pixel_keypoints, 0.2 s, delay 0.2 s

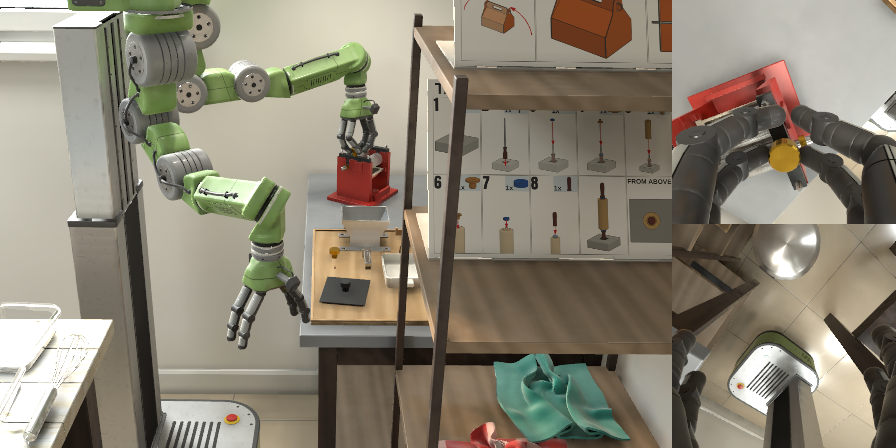R -127 194 1511, -1 92 40, -76 25 -60, 126, tips 18 -74 147, 18 74 147, -18 74 147, -18 -74 147. L 65 -212 2247, 6 96 29, -80 22 -56, 3, tips 18 12 143, 18 -7 142, -18 -18 146, -18 19 146. Base. Camera 869, 2 -92 -40

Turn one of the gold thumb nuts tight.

Ri500500500m500500500r500500500 L520325499514387503519388495t500472483i500535473m500547466r500452467 B500500500
